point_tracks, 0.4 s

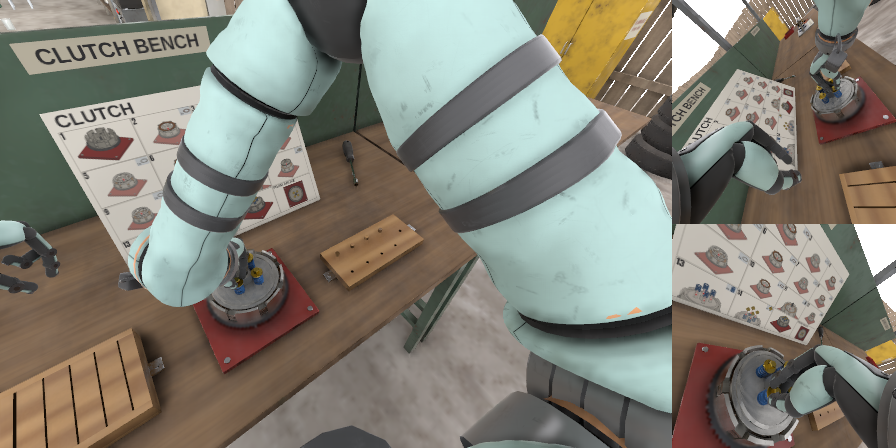R -172 93 494, -5 70 71, 11 -70 70, 7, tips 12 29 104, 20 46 106, 5 51 107. L -379 69 369, -4 70 71, -39 65 -65, 5, tips 13 -27 105, 13 -52 106, 6 -37 62. Base. Head -29 41. Camera 551, 5 -70 -71
0: (217.4, 229.0, 0.409)
1: (231.4, 284.0, 0.485)
2: (236.9, 271.0, 0.503)
3: (0.012, 0.029, 0.104)
4: (0.020, 0.046, 0.106)
5: (0.005, 0.051, 0.107)
10: (-46.9, 207.5, 0.284)
11: (27.3, 284.4, 0.361)
12: (47.8, 269.6, 0.377)
13: (0.013, -0.027, 0.105)
14: (0.013, -0.052, 0.106)
15: (0.006, -0.037, 0.062)
base: (0.000, 0.000, 0.000)
head: (-0.509, 0.708)

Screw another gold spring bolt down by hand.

0: (217.9, 229.9, 0.409)
1: (230.3, 287.3, 0.482)
2: (238.9, 269.3, 0.508)
3: (0.012, 0.024, 0.104)
4: (0.020, 0.055, 0.105)
5: (0.005, 0.057, 0.105)
10: (-46.4, 207.2, 0.284)
11: (27.4, 284.3, 0.361)
12: (48.3, 269.3, 0.378)
13: (0.013, -0.028, 0.105)
15: (0.005, -0.037, 0.062)
